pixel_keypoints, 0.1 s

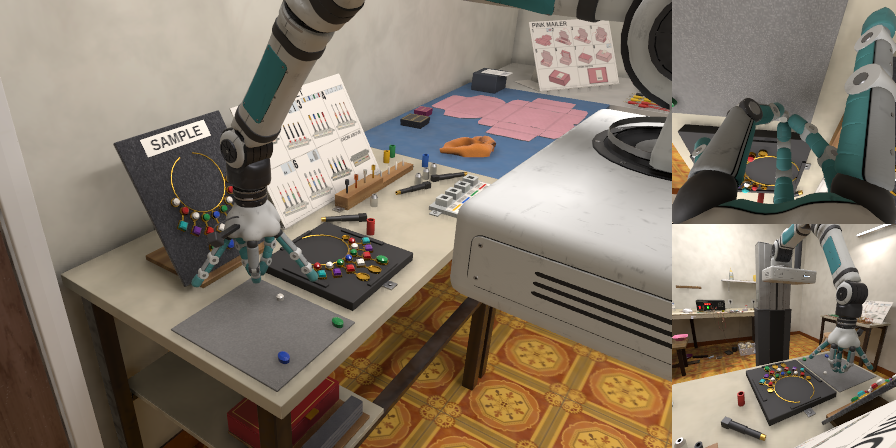R -149 90 1050, 0 88 47, -9 -47 88, 11, tips 0 -13 147, 105 -34 136, 8 11 146, -8 11 146, -104 -34 137. Base. Camera 1371, 0 -88 -47

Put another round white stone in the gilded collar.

R441470527443558530444549521t500503499i502500498m499498499r501498499l500500500 B500500500
